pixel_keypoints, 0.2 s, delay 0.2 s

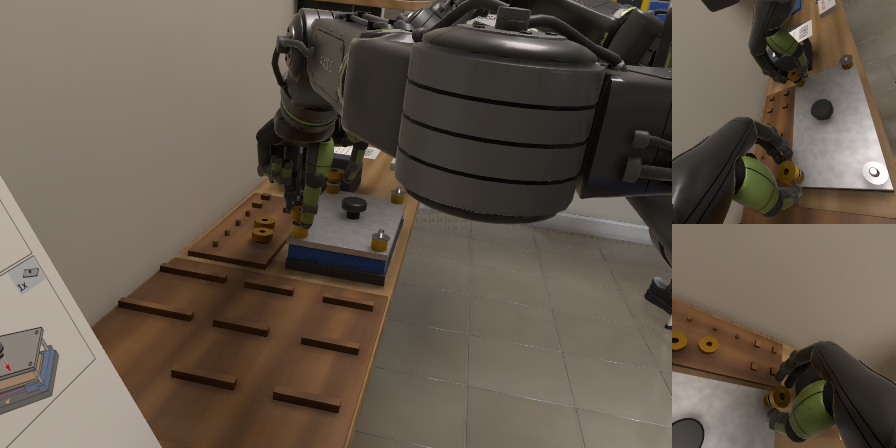R -3 -78 909, -10 93 37, -85 -27 46, 33, tips 15 23 124, 24 71 125, 6 70 125, -10 41 63, -22 40 56. L -39 -18 740, -9 93 35, 25 36 -90, 33, tips 15 -23 125, 24 -71 125, 6 -70 125, -10 -39 63, -22 -39 57. Base. Camera 327, 10 -93 -35

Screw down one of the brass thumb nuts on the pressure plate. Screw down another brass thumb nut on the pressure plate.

R505295501513420518481417482t500500500i500500500m500500500r500500502l500500502 L473326500481483516450467487t500500500i500500500m500500500r500499503l501500503 B500500500
